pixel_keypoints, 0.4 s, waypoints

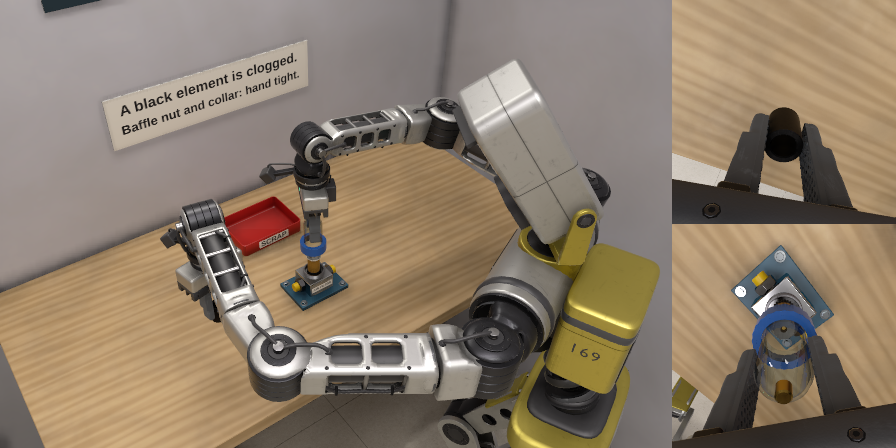R -46 10 1347, 0 76 65, -16 -64 75, 37. L -219 153 1225, 0 76 65, 69 -47 56, 25. Base. Camera 1047, 1 -76 -65

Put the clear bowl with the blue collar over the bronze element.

R476460520478541521475516517 L373552500389614498372630501 B500500500
